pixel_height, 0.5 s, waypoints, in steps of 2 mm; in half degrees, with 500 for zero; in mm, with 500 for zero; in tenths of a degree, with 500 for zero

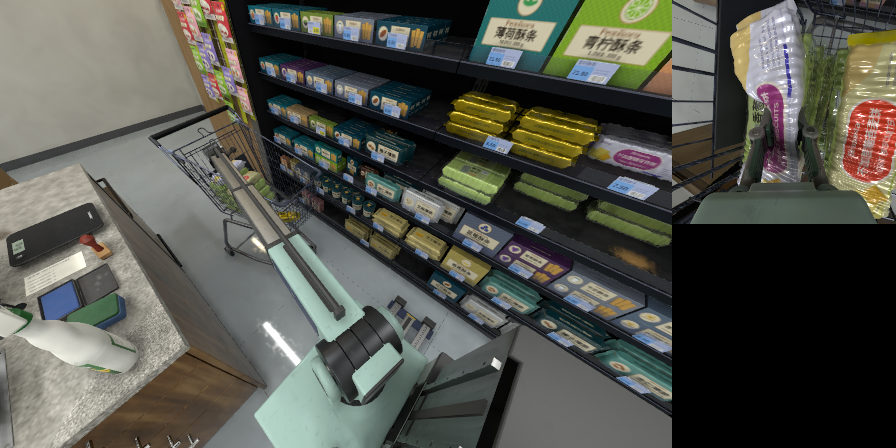R -589 750 1047, -10 88 47, 90 28 -33, 23. Base. Camera 1459, 0 75 67, 100 0 0

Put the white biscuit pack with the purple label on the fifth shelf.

R227165383500500500489
